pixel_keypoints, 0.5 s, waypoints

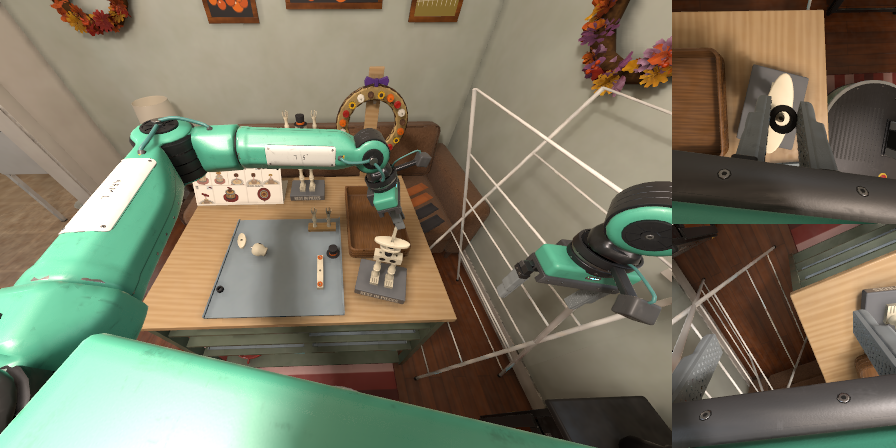R 380 135 421, 0 68 73, -98 -14 13, 110. L 163 -10 574, 46 66 59, -18 72 -67, 22. Base. Head 11 47. Camera 746, 0 -68 -73

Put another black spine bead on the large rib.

R752552500738615500663596500 L546450530560507532561494518 B500500500 E500500
